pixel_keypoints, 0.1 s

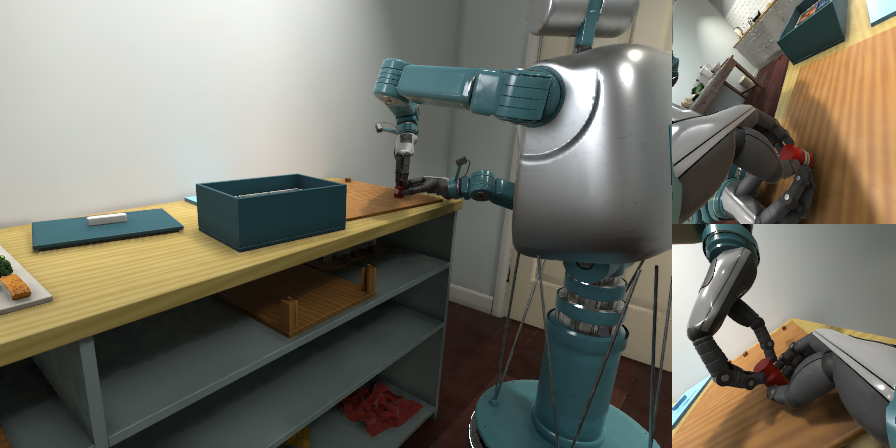R 199 -98 1269, -96 26 -10, -17 -27 95, 23, tips 16 27 124, 24 66 125, 6 65 125. L 191 -128 1258, -2 96 27, 7 -27 96, 19, tips 16 -30 124, 24 -64 125, 6 -64 125. Base. Camera 1068, 2 -96 -27

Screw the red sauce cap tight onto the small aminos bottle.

R603434500567451506564448494t500506499i500497499m500499499 L566372500564433494564435506t499483494i498510497m500507497 B500500500
